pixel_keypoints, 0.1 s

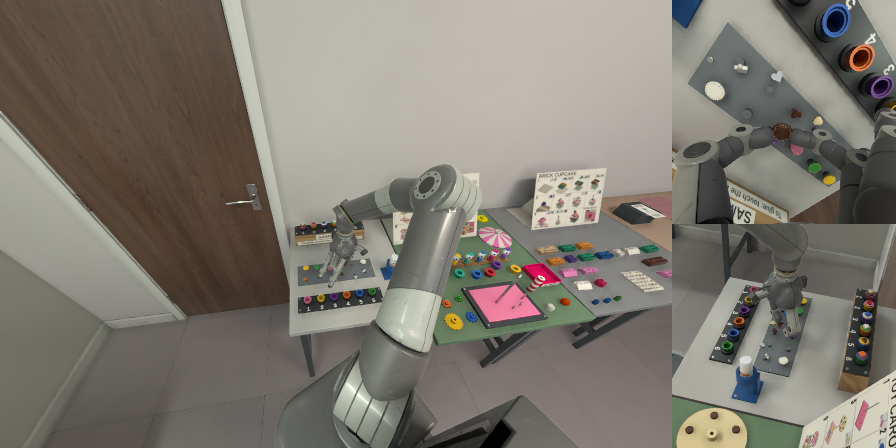R 32 176 973, -2 77 64, -65 48 -59, 18, tips 0 -24 158, 30 116 164, 0 17 160, -30 113 167. Camera 826, 0 -76 -66

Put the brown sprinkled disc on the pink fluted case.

R499540470501566469496572476t500502500i500499500m500498499r500506495
